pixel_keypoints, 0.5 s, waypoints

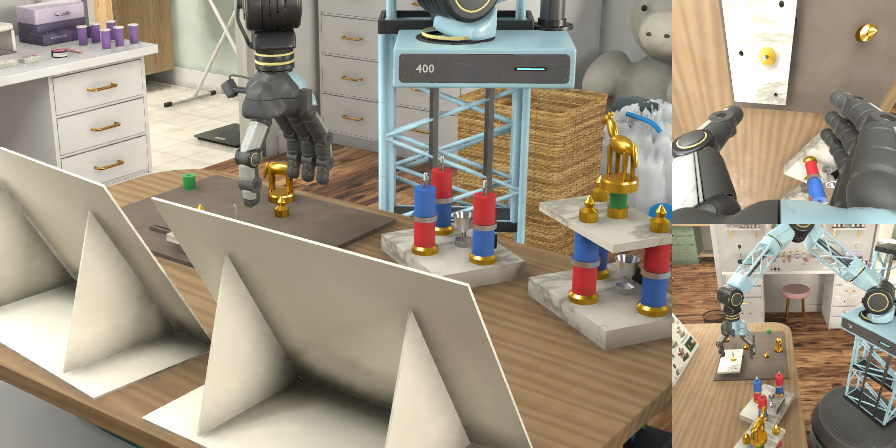R -87 -69 1756, 3 94 34, 59 -29 75, 114, tips 0 -69 177, 30 69 178, 0 69 179, -30 69 178. Camera 659, -2 -94 -34

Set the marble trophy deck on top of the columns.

R390361513362487512423452513t500497499i500502500m500503500r500502500
